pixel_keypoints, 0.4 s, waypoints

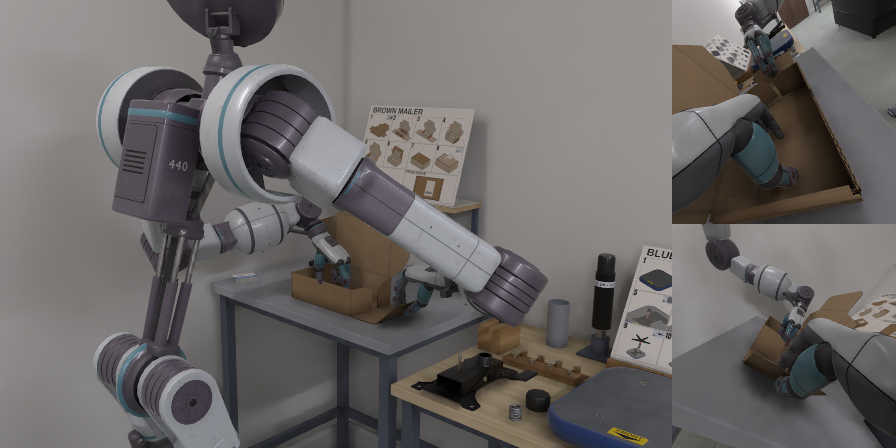R 182 218 1856, -36 75 55, -58 -64 50, 10, tips 22 43 154, 30 73 155, 6 74 155. L -8 196 2062, 1 98 20, -81 -12 57, 38, tips 22 -17 153, 21 -98 154, 8 -54 93. Base. Camera 637, 0 -98 -21

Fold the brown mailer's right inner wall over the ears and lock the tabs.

R586573502570624503565617500t500506499i500492500m500492500 L496548502489605500503609503t502497500i500500500m500500500 B500500500
